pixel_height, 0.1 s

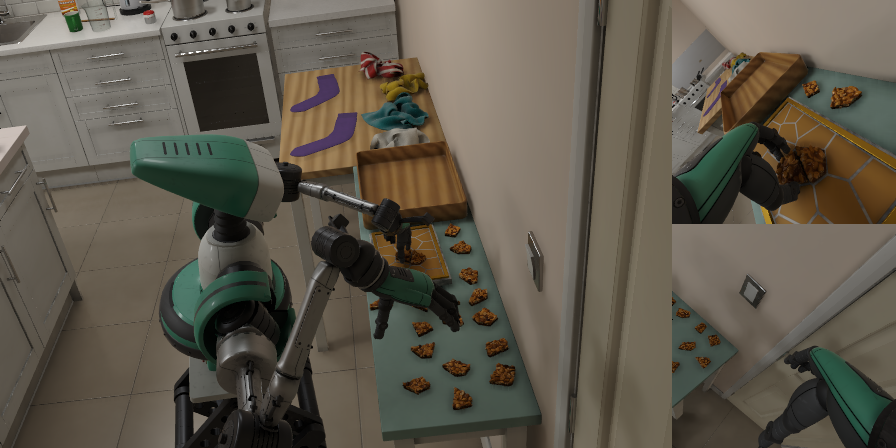R 29 808 919, 3 100 0, 98 -3 17, 96, tips 15 -12 123, 21 106 124, 4 106 125, -13 107 122, -28 104 102. L 40 1189 1650, 1 100 1, -21 1 -98, 40, tips 15 -18 124, 23 -75 125, 7 -70 125, -10 -41 62, -21 -40 56. Base. Camera 1229, -7 54 84, 99 12 0

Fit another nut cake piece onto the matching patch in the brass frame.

R413323421 L403252036500500500499i500501500r500500500l500500500 B500500500
